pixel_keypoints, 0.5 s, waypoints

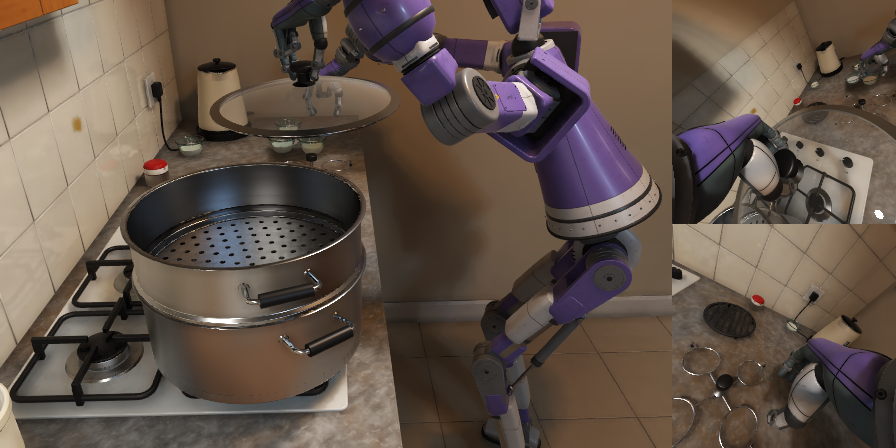R -30 -297 1551, 3 89 46, -94 -13 32, 49, tips 15 14 124, 24 78 126, 7 79 125, -10 40 66. L -56 -259 1005, 3 89 46, 81 25 -52, 25, tips 15 -24 124, 24 -67 125, 7 -62 126, -10 -43 56. Base. Camera 621, -3 -89 -46

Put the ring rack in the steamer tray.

R473308474489380474461376476t500499500i500502500m500500500r499500500 L462157499474270503460267495t500488497i499506499m500506498r500500500
